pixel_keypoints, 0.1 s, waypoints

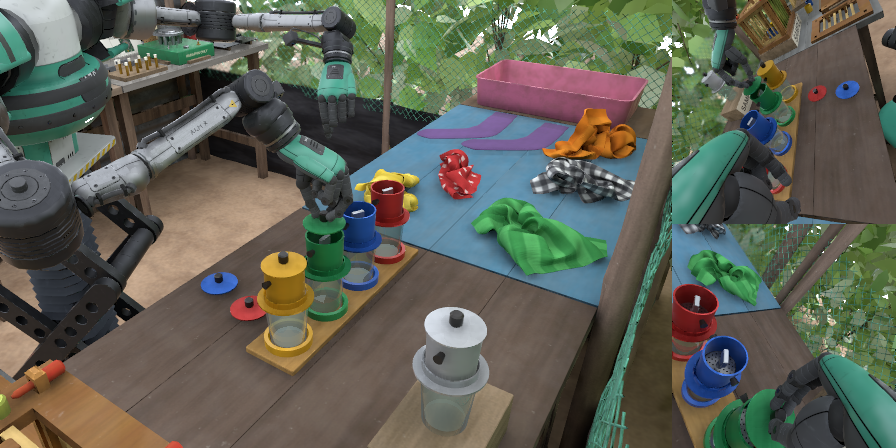R -19 -21 909, 0 86 51, 100 4 -8, 7, tips 15 35 124, 24 56 125, 7 58 125, -10 43 56, -22 42 51. L -15 -198 1187, 1 86 50, 7 -50 86, 5, tips 15 -32 124, 15 -61 125, 6 -44 74, -10 -40 66, -21 -39 60. Base. Camera 649, -1 -86 -51

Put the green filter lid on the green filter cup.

R486378504481482504493483504t500511497i499496498m500493497r500500500l500500500 L491274500493355503492363498t500500500i500499500m500500500r500500500l500500500 B501500500
